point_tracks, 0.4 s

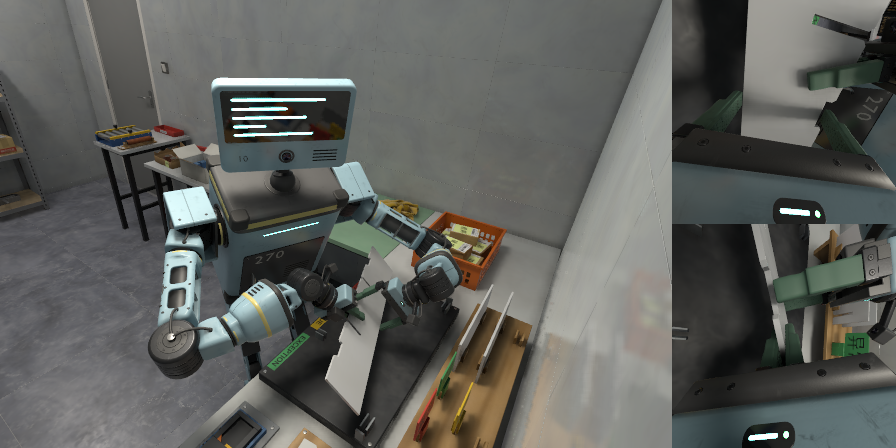R 62 256 1013, 66 52 54, 75 -47 -47, 6. L 103 250 1052, -76 45 47, -60 -77 -23, 110. Base. Camera 885, 4 -88 -48
0: (328.2, 298.0, 0.948)
1: (353.9, 317.5, 1.019)
2: (361.2, 314.2, 1.007)
10: (406.8, 295.4, 0.996)
11: (357.8, 294.2, 1.037)
12: (384.0, 326.6, 1.067)
base: (0.000, 0.000, 0.000)

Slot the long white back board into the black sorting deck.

0: (328.2, 297.9, 0.948)
1: (354.8, 316.9, 1.018)
2: (360.5, 314.3, 1.008)
10: (425.6, 286.2, 0.974)
11: (375.1, 286.9, 1.017)
12: (402.7, 320.3, 1.042)
